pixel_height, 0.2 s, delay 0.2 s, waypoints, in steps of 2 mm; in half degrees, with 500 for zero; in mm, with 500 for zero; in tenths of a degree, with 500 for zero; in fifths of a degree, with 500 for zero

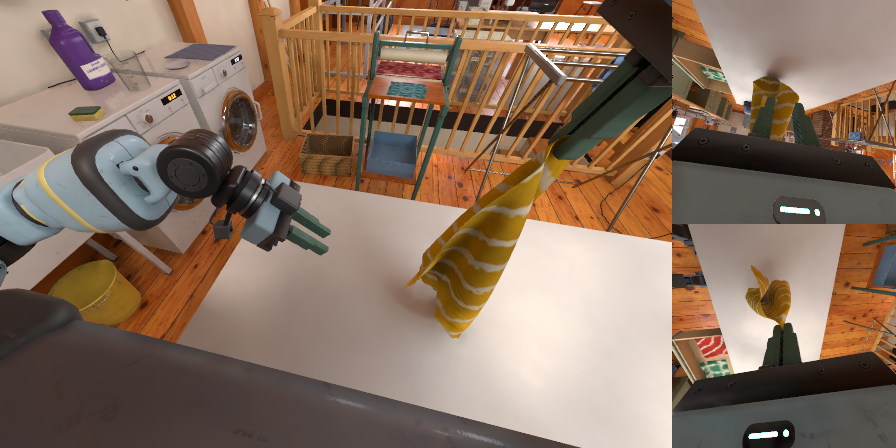R 215 116 195, 0 98 22, 1 -22 98, 2. L -26 324 237, 72 69 -7, 9 1 100, 26. Base. Head 12 50. Camera 1318, 0 77 64, 100 0 0

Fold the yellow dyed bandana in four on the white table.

R575123607504498496498 L341252473496511474500 B500500500 E498500
